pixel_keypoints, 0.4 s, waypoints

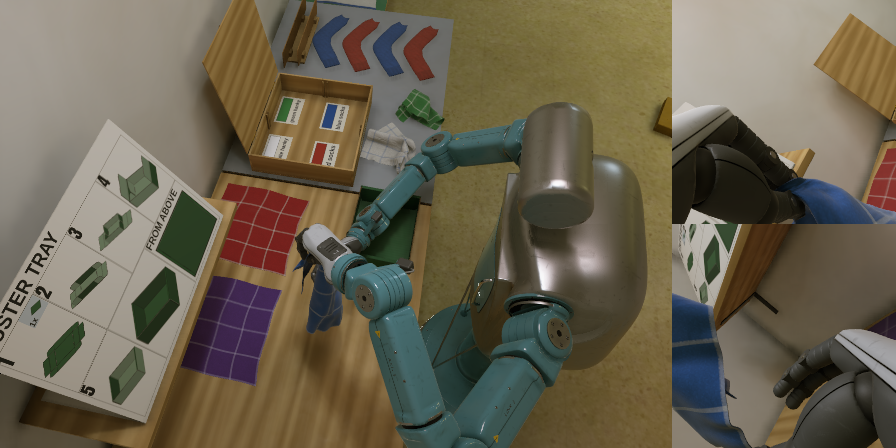R 1 143 1188, 5 81 -59, -100 4 -2, 47, tips 15 16 125, 21 78 125, 4 78 125. L -48 54 919, -34 25 91, 58 81 0, 0, tips 12 -40 125, 21 -46 124, 6 -49 126. Base. Camera 1256, 0 -52 -85

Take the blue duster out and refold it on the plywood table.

R500554474517620472486620472t500500500i500501500m500501499 L494522500476549500470536500t506468485i497517491m499511494 B500500500
